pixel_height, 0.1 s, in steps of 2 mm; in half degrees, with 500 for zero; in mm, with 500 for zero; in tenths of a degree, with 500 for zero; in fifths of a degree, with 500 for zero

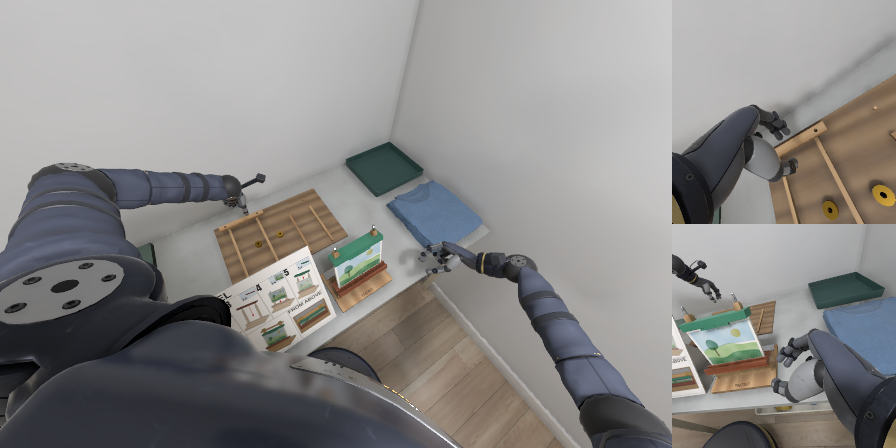R 283 643 297, -74 65 -18, -23 0 97, 25, tips 16 27 124, 23 68 126, 7 67 125, -10 40 66, -22 39 60. L -357 675 548, 1 100 -5, 55 -5 -83, 38, tips 15 -21 124, 24 -74 125, 6 -74 126, -10 -40 66, -21 -39 59. Base. Head 22 55. Camera 1587, 0 82 57, 100 0 0

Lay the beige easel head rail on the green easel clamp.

R426263472500500500499t500500500i500500500m500500500r500500500l500500500 L238210439504503500501t500500500i500500500m500500500r500500499l500500500 B500500500 E499500
